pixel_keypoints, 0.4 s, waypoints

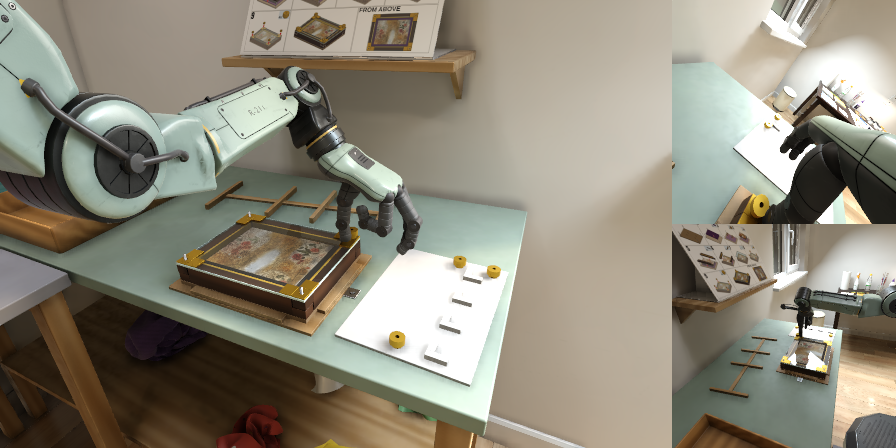R 66 21 691, 5 89 45, 91 14 -38, 83, tips 16 4 148, 31 107 150, 8 107 150, -13 48 79. Base. Camera 411, -3 -89 -46

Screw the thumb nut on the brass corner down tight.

R517410529498509496539504562t504516501i500484500m500483500r500500500 B500500500
